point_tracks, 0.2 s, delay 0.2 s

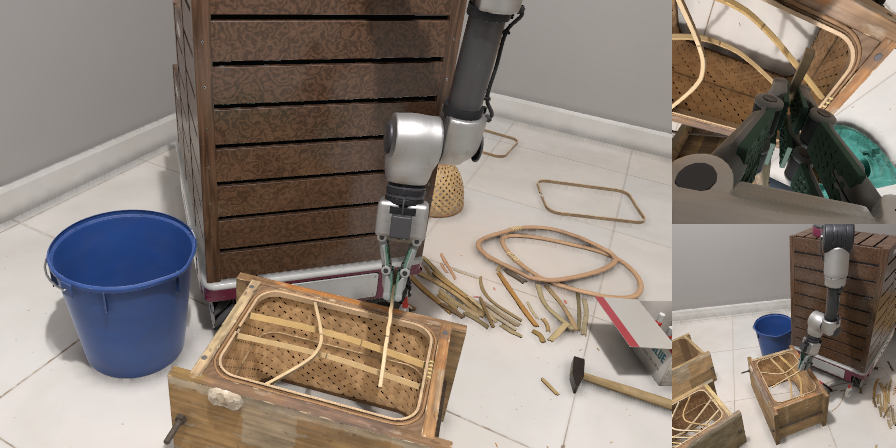R 97 105 993, -10 97 21, 98 12 -12, 5. Camera 945, 8 -85 -52
0: (401.3, 215.8, 0.968)
1: (385.5, 284.7, 0.995)
2: (400.1, 286.7, 0.992)

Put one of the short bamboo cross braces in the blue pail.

0: (359.1, 211.9, 0.911)
1: (344.1, 282.1, 0.950)
2: (355.6, 285.3, 0.943)
